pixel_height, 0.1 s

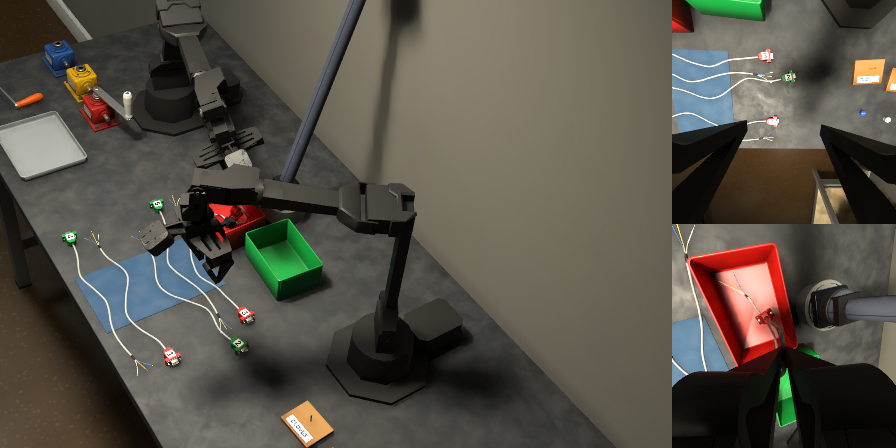R -95 1328 1482, 26 96 8, 87 -27 41, 3. L -127 1240 1133, 5 100 -1, 53 -3 -85, 66. Camera 1495, 6 70 71, 100 -9 0

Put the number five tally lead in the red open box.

R237187144500506502497 L206267255500500500500
